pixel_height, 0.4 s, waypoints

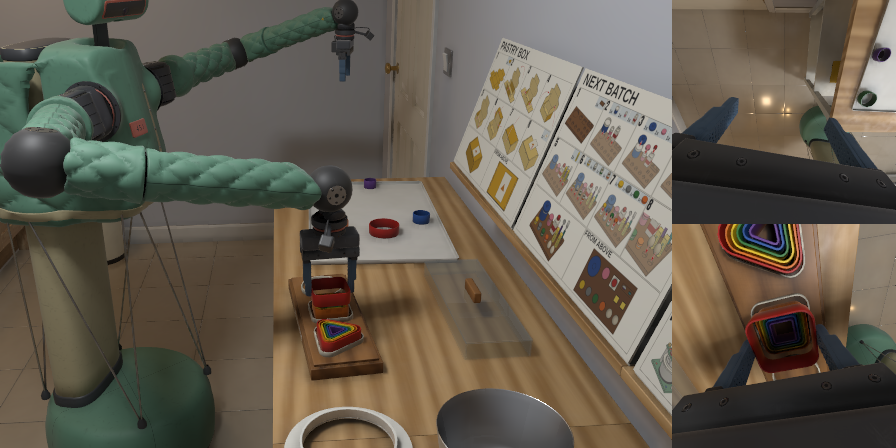R -12 618 1183, 0 100 0, -98 0 -18, 75. L 31 390 2331, 0 100 0, -14 0 -99, 110. Base. Camera 704, 0 38 93, 100 0 0

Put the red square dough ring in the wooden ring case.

R329291075500499500491 L344074315 B500500500
